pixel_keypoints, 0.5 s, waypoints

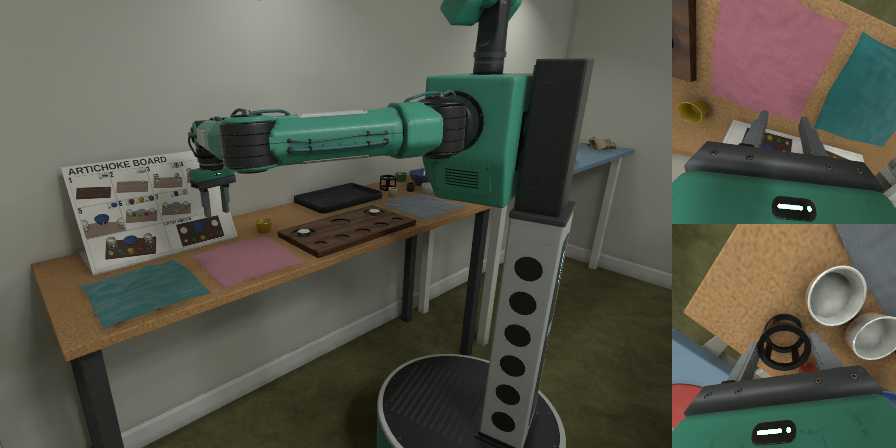R 539 -177 1816, 1 94 35, -100 4 -7, 73. L -328 -37 1187, 1 94 35, -68 26 -69, 46. Base. Camera 523, -1 -94 -35

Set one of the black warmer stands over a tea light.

R629386496636428496617428496 L376415500 B500500500
